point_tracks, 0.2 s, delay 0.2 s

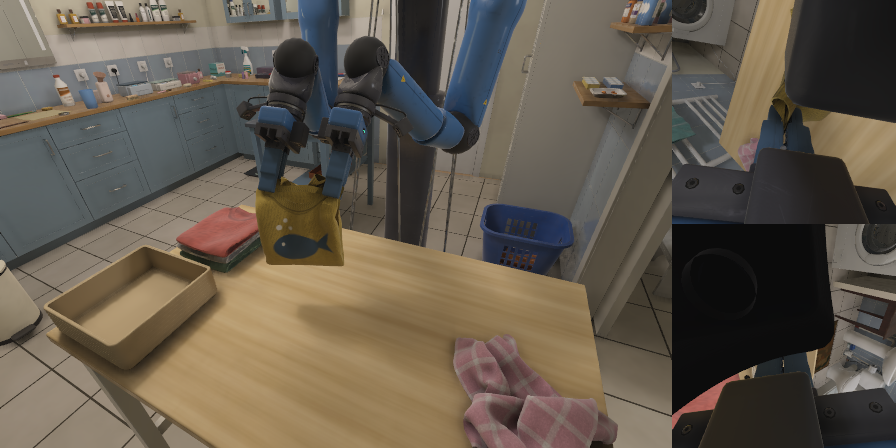R -116 -67 568, -21 98 -2, -20 -7 -98, 7. L -4 -56 541, -25 97 -1, 19 6 98, 8. Base. Camera 1284, -5 -85 -53
0: (282.9, 117.8, 0.571)
1: (271.5, 185.9, 0.581)
2: (265.3, 183.0, 0.555)
10: (350.1, 120.1, 0.543)
11: (334.0, 191.0, 0.555)
12: (330.6, 188.2, 0.528)
base: (0.000, 0.000, 0.000)

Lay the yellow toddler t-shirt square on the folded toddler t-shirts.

0: (263.3, 119.6, 0.562)
1: (248.2, 187.9, 0.563)
2: (239.5, 183.9, 0.540)
10: (324.2, 124.7, 0.519)
11: (307.2, 198.4, 0.521)
12: (300.7, 194.7, 0.498)
